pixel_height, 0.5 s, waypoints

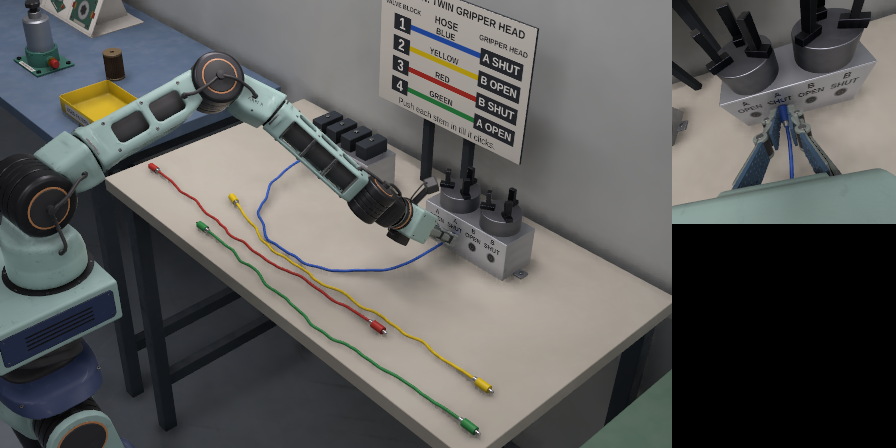R 227 1102 1538, 58 64 50, 66 0 -76, 14. Base. Camera 1156, 0 57 82, 100 0 0

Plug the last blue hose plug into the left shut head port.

R444235056500500499521 B500500500
